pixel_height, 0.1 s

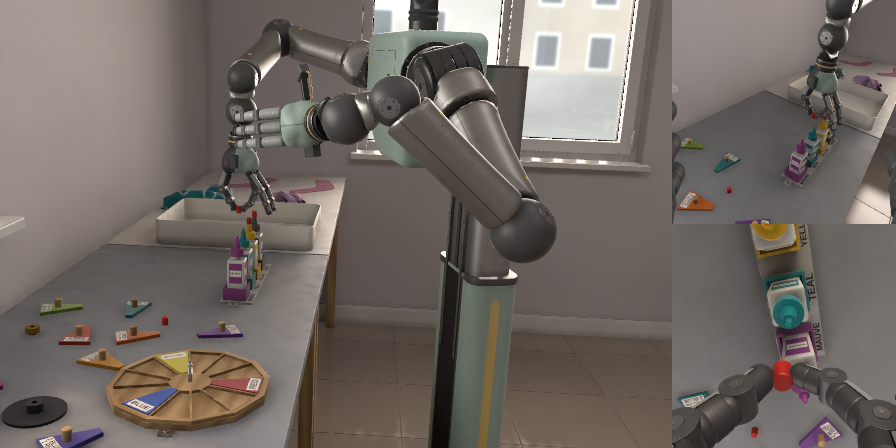R -227 363 1709, -1 100 0, 99 1 -17, 8, tips 0 -15 144, 23 79 144, 0 11 146, -23 81 144. L -96 123 1250, -50 16 85, 86 -4 51, 126, tips 0 76 145, 23 -74 147, 0 -74 147, -23 -74 147. Base. Camera 585, 1 23 97, 100 -4 0

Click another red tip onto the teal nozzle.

R243206215501498499492t500512495i500499501m500482492r500498501 L278128462500500500500 B500500500
